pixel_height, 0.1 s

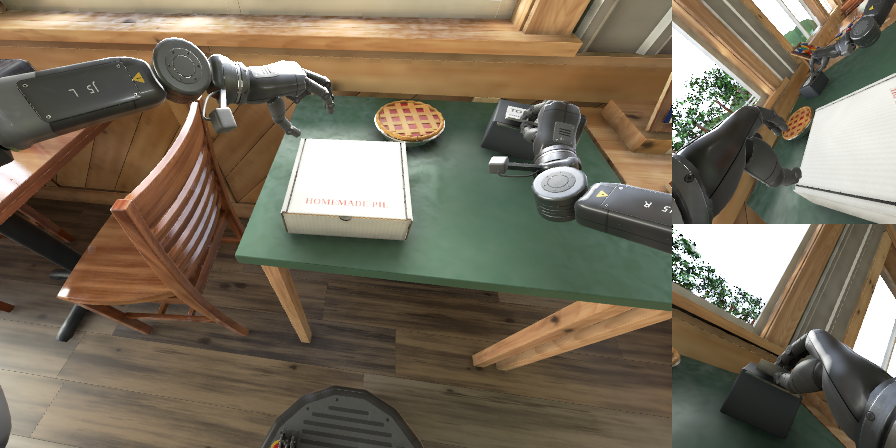R 403 340 518, 17 50 85, 24 -86 45, 0, tips 15 38 125, 24 52 125, 6 52 125, -10 41 66, -22 39 59. L -54 293 471, 38 87 31, -82 47 -33, 63, tips 16 -8 124, 23 -85 125, 6 -85 125, -10 -40 66, -21 -39 59. Base. Camera 440, -2 80 59, 100 2 0

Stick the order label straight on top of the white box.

R531113114500500500500t501509497i499496499m500496498r500500498l501500497 L310117147500500500501t501500500i500500500m500501500l500500500 B500500500
